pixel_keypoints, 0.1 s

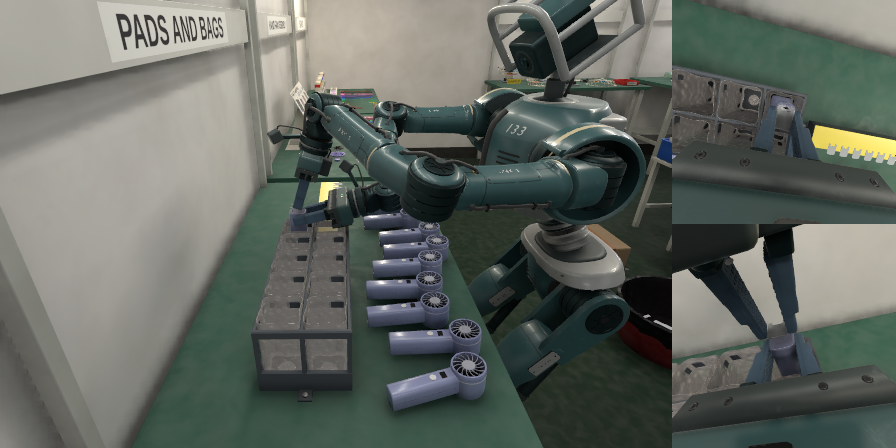R -83 -16 911, -96 24 13, 1 -45 89, 29. L -82 -51 891, -28 85 44, 2 -45 89, 22. Base. Camera 1351, -2 -89 -45

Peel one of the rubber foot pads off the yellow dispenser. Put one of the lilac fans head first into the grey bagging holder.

R514469500462494505464482496 L477395505464466501463475508 B500500500
